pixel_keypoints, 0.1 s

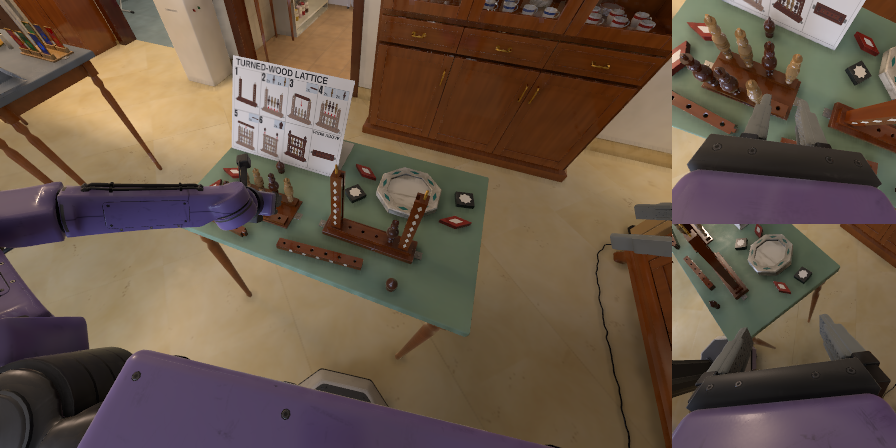R 532 4 493, -44 -6 90, 79 -51 35, 94. L -173 -64 717, 11 -14 98, 99 13 -9, 36. Base. Camera 696, 0 -56 -83

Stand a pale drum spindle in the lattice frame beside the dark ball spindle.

R888510500 L400460539429458535409456531 B500500500
